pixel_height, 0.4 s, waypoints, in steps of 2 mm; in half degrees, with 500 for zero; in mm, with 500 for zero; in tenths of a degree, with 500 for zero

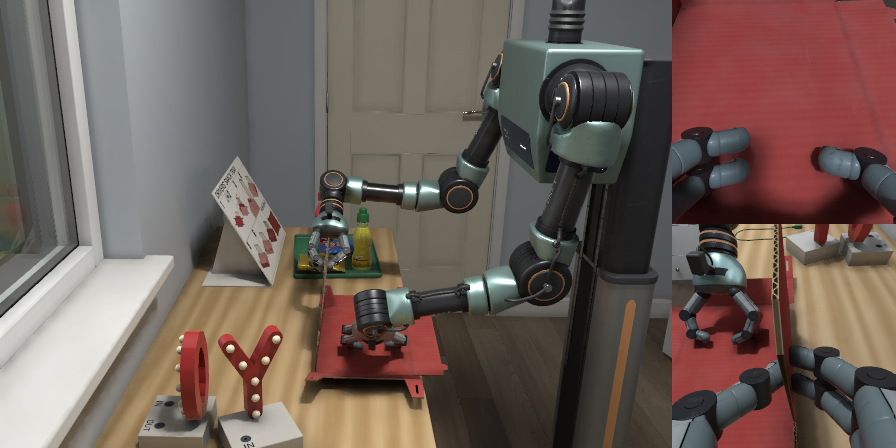R -14 588 1418, -4 57 -82, -100 -3 3, 0, tips 0 -4 141, 12 9 144, -12 11 145. L 91 722 1290, 7 69 72, 99 3 -12, 44, tips 0 31 129, 12 -30 130, -12 -30 130. Base. Camera 1485, 0 32 95, 100 -1 0

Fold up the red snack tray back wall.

R323267446500501500500t500516491i500484493m500485493 L374346377500501497509t500500501i500500500m500481507 B500500500
